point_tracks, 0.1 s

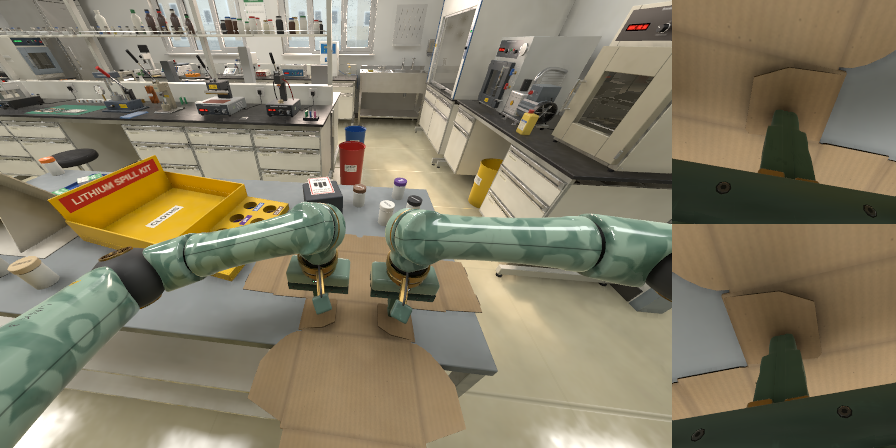R 119 178 465, -1 78 63, -100 -7 7, 0. L -30 168 477, 1 78 63, -99 -6 9, 0. Base. Head 6 39. Camera 1304, 0 -78 -63
0: (403.7, 271.9, 0.389)
1: (397.0, 309.4, 0.464)
2: (387.3, 308.5, 0.465)
10: (317.8, 264.6, 0.402)
11: (316.2, 301.4, 0.478)
12: (325.5, 302.3, 0.477)
base: (0.000, 0.000, 0.000)
head: (0.105, 0.680)

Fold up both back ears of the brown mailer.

0: (404.2, 271.4, 0.389)
1: (397.4, 309.0, 0.463)
2: (387.6, 308.1, 0.465)
10: (317.5, 264.3, 0.401)
11: (316.0, 301.2, 0.477)
12: (325.3, 302.0, 0.476)
head: (0.103, 0.680)
